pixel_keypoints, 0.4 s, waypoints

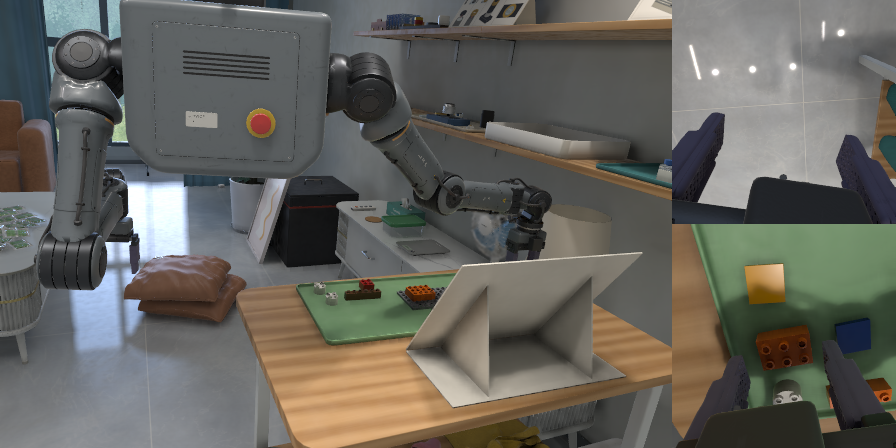R 520 133 1443, -8 95 31, -93 4 -36, 62. L -544 104 1240, -7 95 31, 99 4 12, 94. Base. Camera 591, 8 -95 -31

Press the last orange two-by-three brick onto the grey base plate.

R689511502692569502669572502 L274493500 B500500500
